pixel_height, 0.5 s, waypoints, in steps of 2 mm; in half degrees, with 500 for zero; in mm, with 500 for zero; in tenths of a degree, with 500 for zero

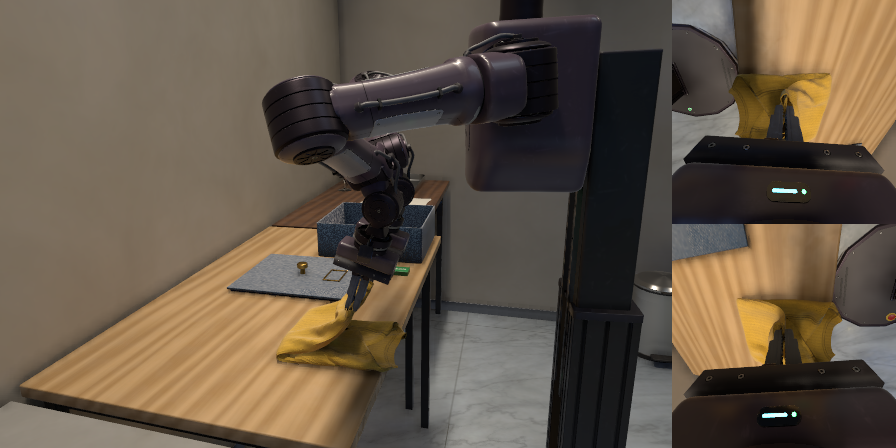R 54 419 1042, -29 95 8, 91 30 -29, 3. L 17 418 911, -28 95 11, -91 -30 29, 3. Base. Camera 1333, -1 27 96, 100 4 0

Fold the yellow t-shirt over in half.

R379292440505500515497 L366319440505500515497
